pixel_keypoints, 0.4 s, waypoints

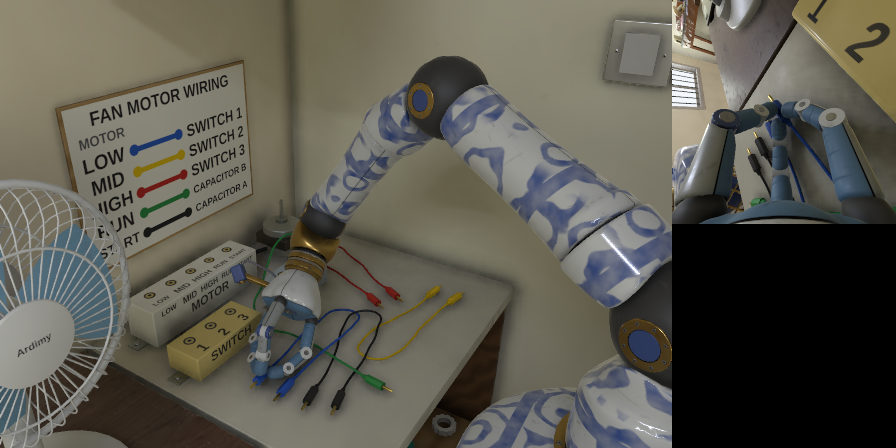R -99 207 853, -32 86 -40, 23 48 85, 10, tips 0 -17 146, 11 -1 143, -11 -1 143. Base. Camera 586, 0 -89 -45

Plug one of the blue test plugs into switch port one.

R453547458420659461426668458t500501500i479497488m521497488 B500500500
